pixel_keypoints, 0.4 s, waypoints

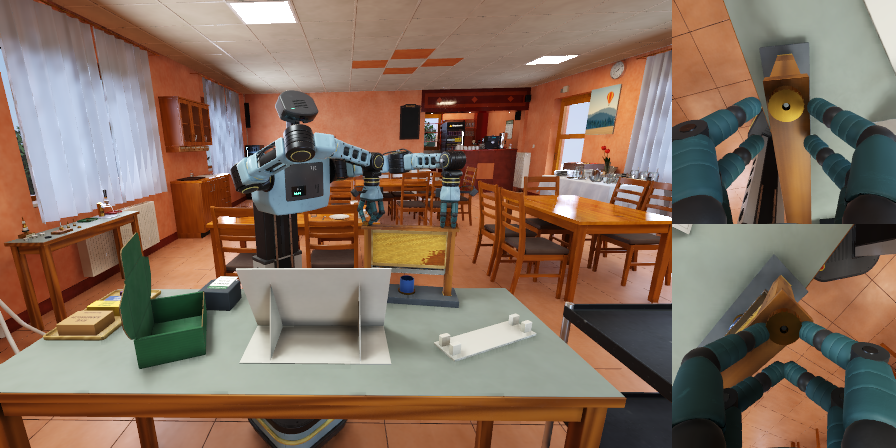R 134 -15 1244, 1 97 24, -56 -19 80, 20, tips 18 -18 130, 19 18 131, -19 5 126, -19 -5 126. L 406 -6 1182, 1 97 25, -29 24 -93, 36, tips 18 26 131, 19 -26 131, -19 -26 131, -19 26 131. Base. Camera 590, -2 -97 -24

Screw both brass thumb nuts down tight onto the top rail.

R534446500535494505532492495t501525488i497463478m500479486r500521486 L614448488617500493607495481t500500500i500500500m500500500r500500500 B500500500
